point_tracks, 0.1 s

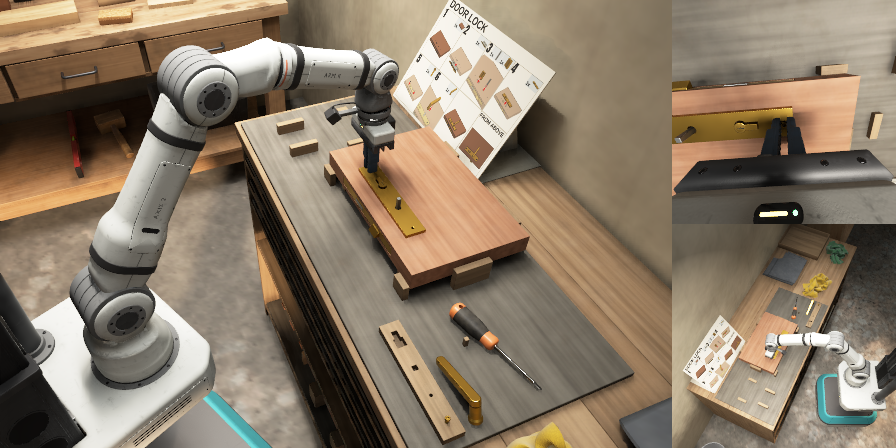R 75 -129 1249, 0 71 70, -39 -65 66, 8. Camera 886, 0 -71 -70
0: (372.1, 117.0, 1.165)
1: (372.4, 167.4, 1.240)
2: (366.9, 160.0, 1.258)

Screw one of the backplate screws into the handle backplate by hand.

0: (372.2, 117.3, 1.164)
1: (369.5, 166.9, 1.241)
2: (369.8, 161.1, 1.256)
